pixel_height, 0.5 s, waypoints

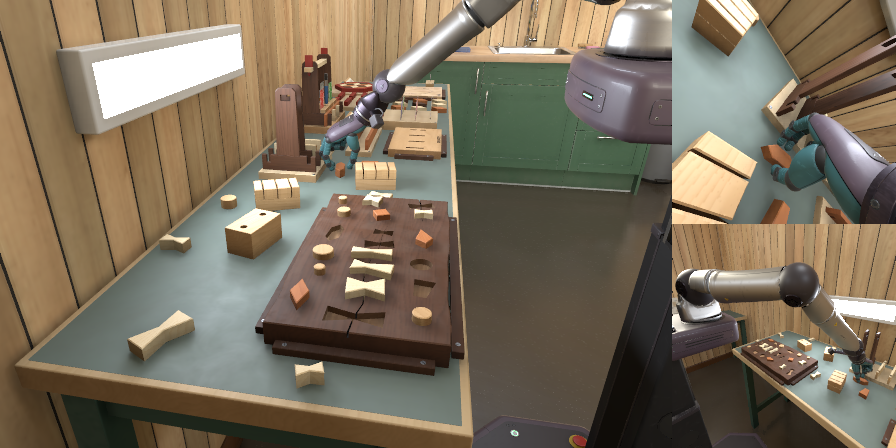R 11 401 1188, 1 97 24, -100 0 6, 30, tips 15 26 124, 23 70 125, 6 70 125, -10 40 66, -21 39 59. Base. Camera 429, 0 43 90, 100 1 0

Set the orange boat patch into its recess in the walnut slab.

R340165023500500500491t500504500i501493500m500495500r499500500l500500500 B500500500
